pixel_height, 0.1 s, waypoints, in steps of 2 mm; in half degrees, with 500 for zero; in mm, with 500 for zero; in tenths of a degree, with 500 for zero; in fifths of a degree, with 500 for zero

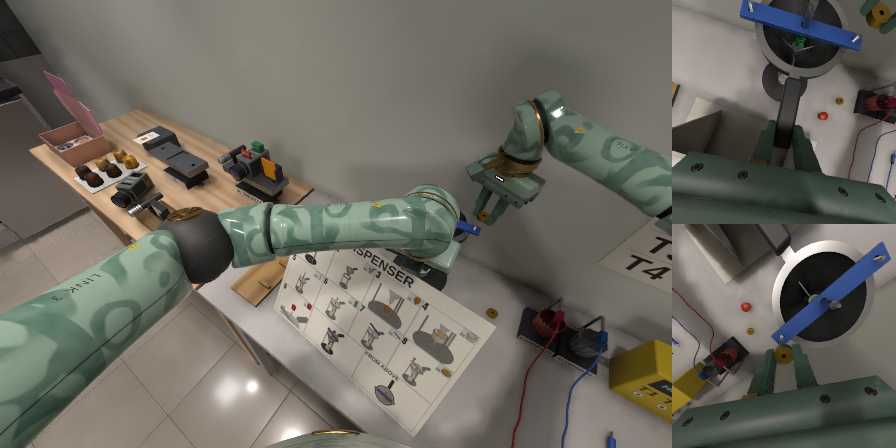R 321 416 414, 0 100 0, -51 0 86, 23. L 163 446 314, 24 91 34, 85 -3 -52, 24. Base. Head 0 47. Camera 1538, 0 73 68, 100 0 0

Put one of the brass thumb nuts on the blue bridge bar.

R484214561500500500495 L418261547500499500495 B500500500
